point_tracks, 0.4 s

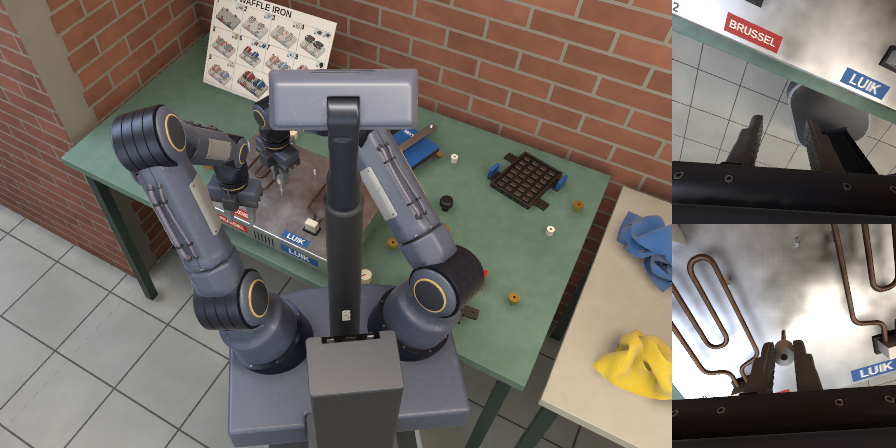R -140 -118 1540, 1 61 79, 70 56 -44, 18. L -222 -15 1422, 1 61 79, 98 16 -14, 42. Base. Camera 2096, -1 -61 -79
0: (275.4, 142.8, 1.446)
1: (274.8, 172.8, 1.549)
2: (284.8, 180.7, 1.532)
10: (233.0, 182.5, 1.327)
11: (253.1, 218.7, 1.417)
12: (227.9, 214.4, 1.426)
base: (0.000, 0.000, 0.000)

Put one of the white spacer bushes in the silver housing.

0: (275.8, 148.0, 1.459)
1: (277.4, 179.3, 1.558)
2: (282.5, 183.4, 1.549)
